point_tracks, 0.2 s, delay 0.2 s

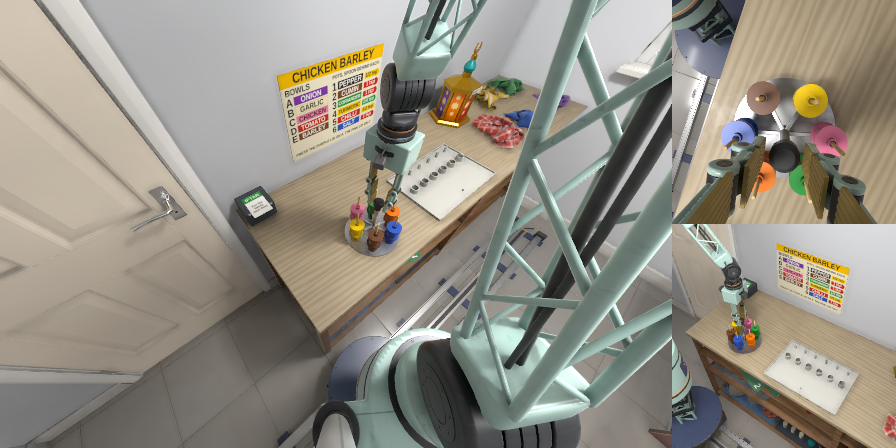R 141 -77 722, 0 58 81, -77 -52 37, 47. Base. Camera 736, 0 -58 -81
0: (385.4, 170.5, 0.624)
1: (387.5, 204.2, 0.710)
2: (370.1, 194.4, 0.734)
base: (0.000, 0.000, 0.000)

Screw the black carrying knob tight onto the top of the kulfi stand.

0: (385.3, 170.5, 0.624)
1: (384.4, 202.4, 0.714)
2: (373.0, 196.0, 0.730)
